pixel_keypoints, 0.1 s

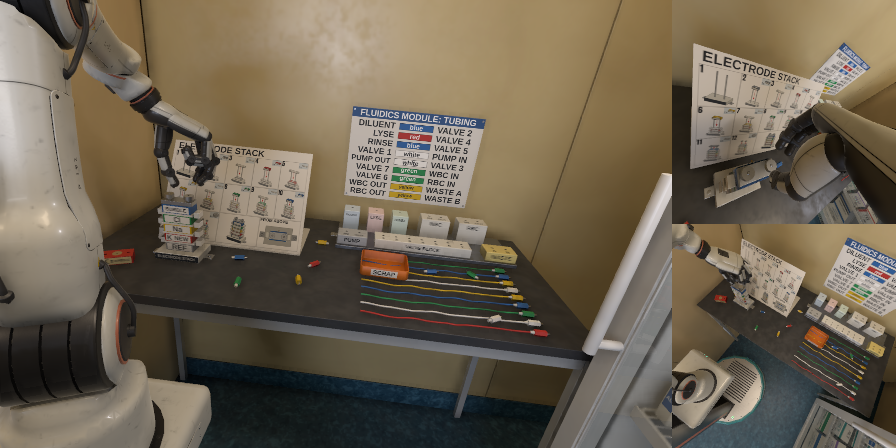R -374 -115 901, -8 92 38, 75 -19 63, 38, tips 21 36 176, 34 95 178, 9 96 178, -14 57 93, -31 55 85. Base. Camera 500, 9 -92 -39

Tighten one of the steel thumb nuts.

R348358498339434491363428507t500500500i500499500m500500500r500501500l500500500 B500500500
